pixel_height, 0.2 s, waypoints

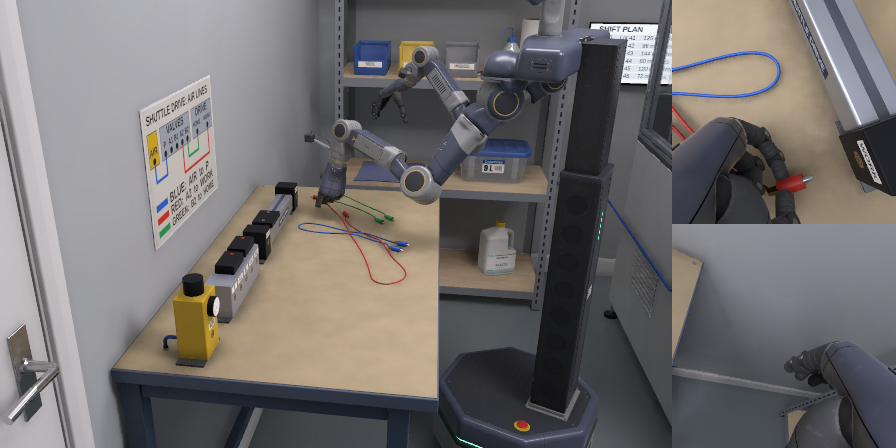R 180 498 2146, 0 100 0, -84 0 54, 96, tips 15 -12 123, 21 106 124, 4 106 125, -13 107 122, -28 104 102. L -51 689 1870, -29 78 56, 8 -56 83, 1, tips 17 -36 106, 21 -59 108, 7 -45 62, -10 -43 55, -22 -42 51. Base. Camera 725, 0 38 92, 100 0 0

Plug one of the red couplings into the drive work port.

R389117227500500500500 L310198037498499490499t503489494i500512493m500500500r500501501l500500500 B500500499
